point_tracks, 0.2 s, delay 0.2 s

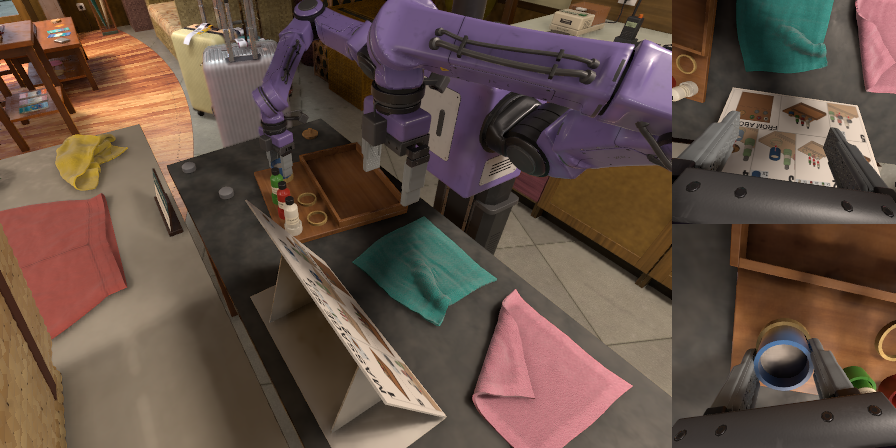R -162 -166 1094, 2 73 68, 69 48 -54, 54. L 85 -72 589, 2 73 68, 49 58 -65, 94. Base. Camera 673, -2 -73 -68
0: (274.1, 129.4, 1.012)
1: (272.0, 161.4, 1.114)
2: (287.6, 171.5, 1.074)
10: (395.5, 105.3, 0.508)
11: (411.4, 196.9, 0.553)
12: (369.2, 160.1, 0.626)
base: (0.000, 0.000, 0.000)

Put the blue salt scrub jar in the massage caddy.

0: (274.2, 129.8, 1.013)
1: (270.4, 160.7, 1.119)
2: (289.5, 173.1, 1.070)
10: (395.6, 105.5, 0.508)
11: (411.4, 197.0, 0.553)
12: (369.1, 160.3, 0.626)
